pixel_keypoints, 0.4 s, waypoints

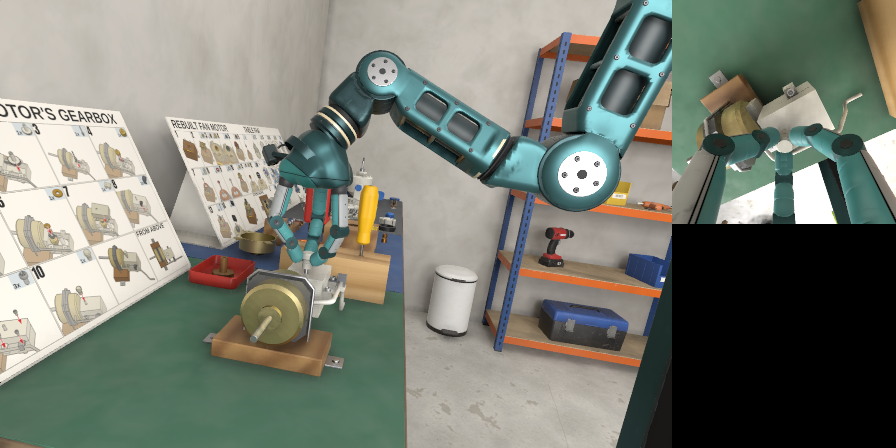R -38 38 591, -13 97 20, 93 4 38, 13, tips 0 -14 151, 13 7 151, -13 8 151. Camera 1077, 13 -97 -20

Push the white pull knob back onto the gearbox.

R481406499458537498484538500t500498500i502502500m498502500
